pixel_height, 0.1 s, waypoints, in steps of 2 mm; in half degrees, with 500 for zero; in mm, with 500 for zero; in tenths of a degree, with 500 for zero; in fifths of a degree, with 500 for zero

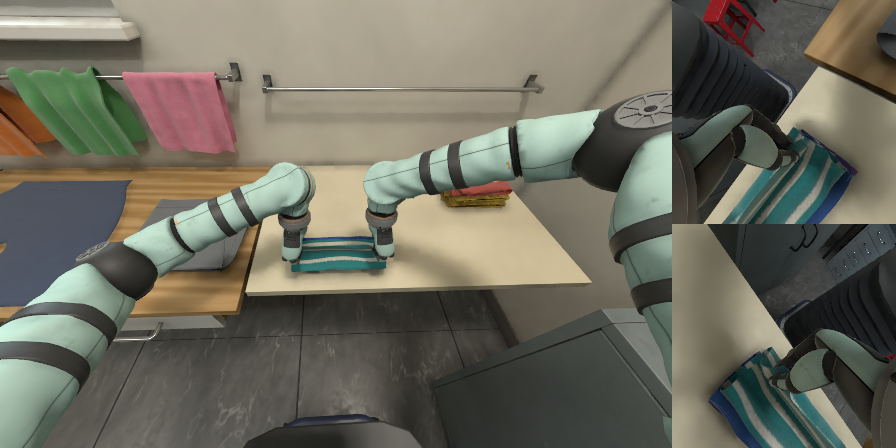R 110 463 330, -8 90 43, 17 44 -88, 0, tips 12 30 105, 17 40 105, 6 39 106. L -92 462 320, 5 90 44, 9 -44 89, 0, tips 12 -30 105, 18 -40 105, 5 -39 106. Base. Head -3 34. Camera 1271, 1 74 67, 100 -1 0

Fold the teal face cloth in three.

R376246403489501498500t502524490i499486493m499493496 L296249403488500502501t502477490i497514493m500507496 B499500500 E500499
